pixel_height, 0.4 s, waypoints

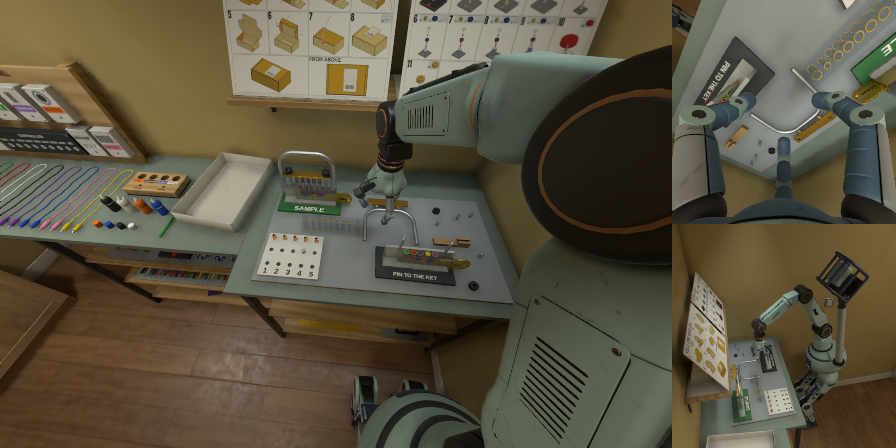R 124 471 412, 1 100 1, -13 -1 99, 71, tips 0 -44 146, 38 22 146, -38 22 147. Base. Camera 665, 0 80 60, 100 0 0

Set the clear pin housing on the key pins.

R334209120501523501499t500500501i500500501m500500500 B500500500
